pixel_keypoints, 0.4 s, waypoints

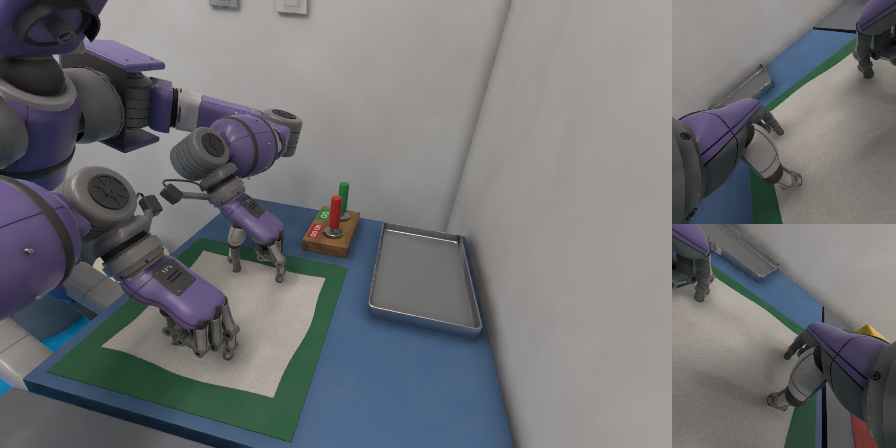R -183 163 462, -9 87 48, 96 20 -17, 40, tips 15 9 124, 15 86 125, 6 43 74, -10 40 66. L -140 85 611, -9 87 48, -96 -19 18, 46, tips 15 -5 124, 15 -87 125, 6 -43 75, -10 -40 66. Base. Camera 397, 9 -87 -48

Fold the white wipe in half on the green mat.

R356575502350673499380686505t500504500i500499500m500500500r500500500 L420482503414568498429573509t501474497i502525497m500500497r500500497 B500500500
